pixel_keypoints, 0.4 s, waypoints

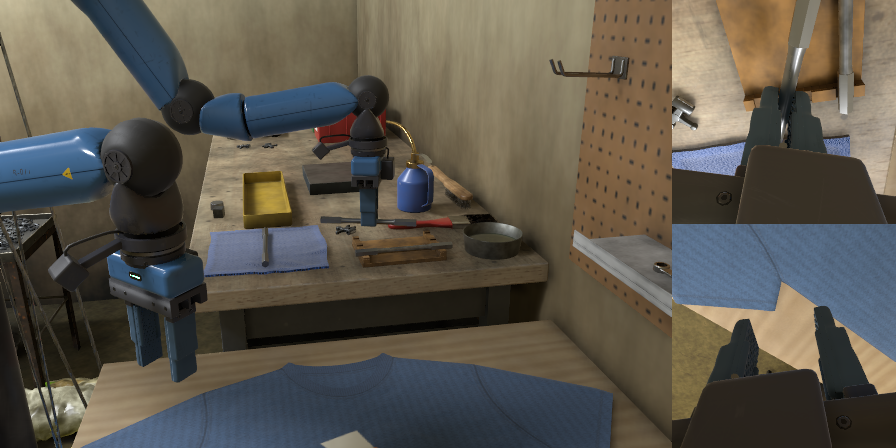R -184 146 679, 1 94 34, 82 19 -54, 44. L 62 -11 1171, 3 94 33, -19 33 -92, 10. Base. Camera 450, -3 -94 -33

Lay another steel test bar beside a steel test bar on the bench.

R317546500 L497397508496493513502488502 B500500500
